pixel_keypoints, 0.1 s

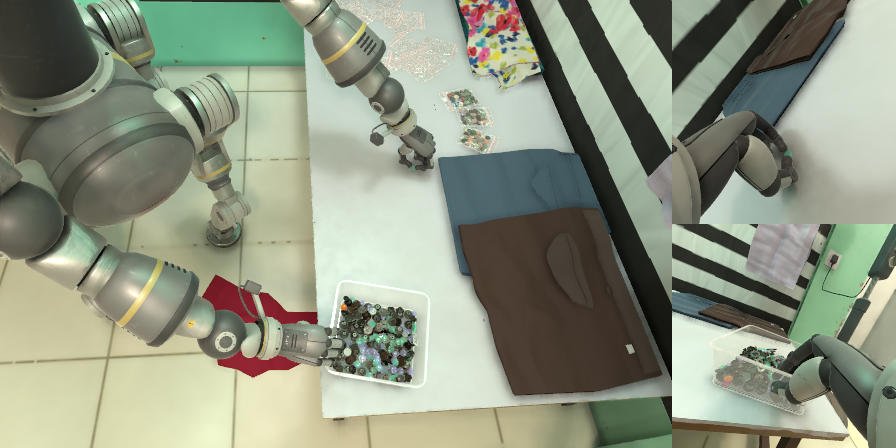R -7 195 811, 46 20 87, 88 4 -47, 0, tips 13 31 104, 18 43 105, 3 44 105, -10 45 103, -23 51 91. L 180 -130 1066, -6 51 86, -95 -29 11, 2, tips 14 -28 90, 15 -48 92, 5 -38 54, -8 -35 48, -18 -34 44. Camera 1150, 5 -51 -86

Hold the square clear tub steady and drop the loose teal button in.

R459664500491662498499665501t501512496i498495497m500497499r500497499l500500500 L590356485575409487581411487t501495498i501505498m500500500r500501500l500500500
